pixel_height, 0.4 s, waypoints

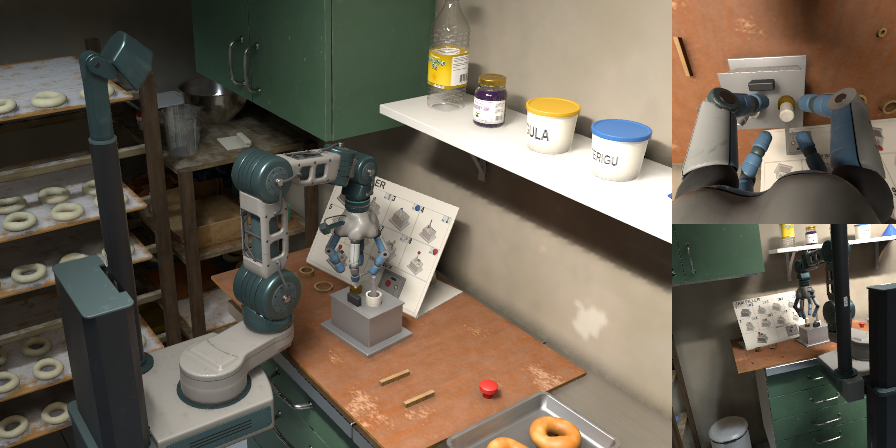R 50 940 1708, 1 100 0, 14 0 99, 59, tips 0 -40 157, 39 0 157, 0 39 157, -39 0 158. Base. Camera 1117, 0 43 90, 100 0 0

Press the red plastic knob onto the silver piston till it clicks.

R380262223500517501502t500499500i502500500m500501500r498500500 B500500500
